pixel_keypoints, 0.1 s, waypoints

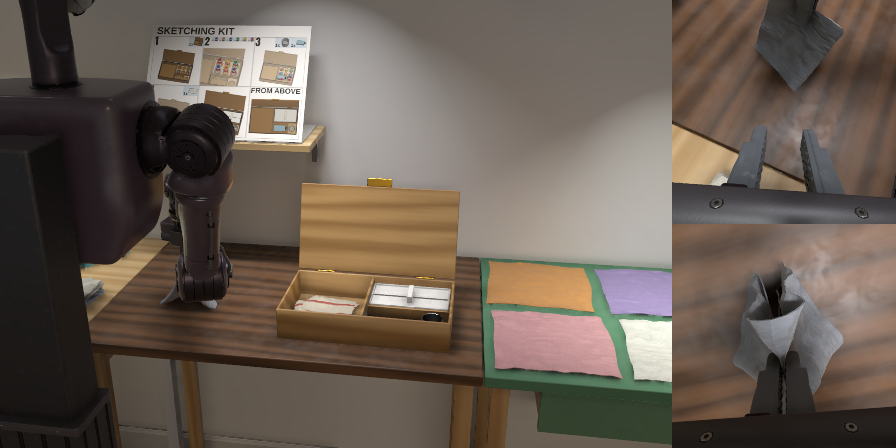R -351 103 1726, 1 91 41, 94 13 -32, 3. L -555 66 1696, 67 65 37, 17 36 -92, 29. Base. Camera 814, -1 -93 -36

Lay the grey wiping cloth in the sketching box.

R351473486354538492359540491 L226491500 B500500500
